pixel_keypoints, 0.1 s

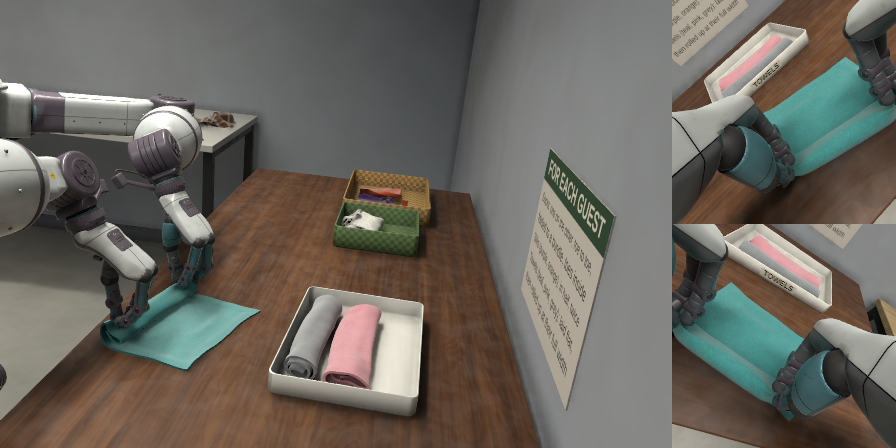R -374 157 1111, -21 91 37, 94 29 -17, 0, tips 21 45 154, 30 62 155, 6 62 155. L -312 106 1273, -21 91 35, -89 -33 31, 0, tips 22 -49 153, 30 -67 155, 6 -64 153. Base. Camera 1402, 9 -94 -33

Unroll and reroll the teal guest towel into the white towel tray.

R304544491288625496300634496t501518494i499489496m500495498 L364497497346572497354578497t501485495i499511496m500502499 B500500500
